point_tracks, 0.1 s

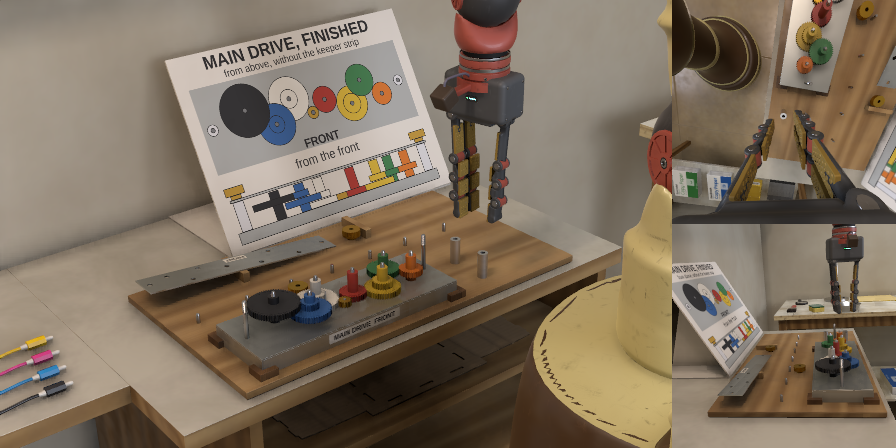R 190 -28 1469, 3 90 43, -75 -26 61, 31. Camera 732, -3 -90 -43
0: (482.1, 114.8, 1.418)
1: (496.0, 206.3, 1.453)
2: (463.5, 196.5, 1.484)

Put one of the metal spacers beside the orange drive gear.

0: (485.1, 126.4, 1.426)
1: (497.7, 217.7, 1.460)
2: (468.3, 206.2, 1.495)
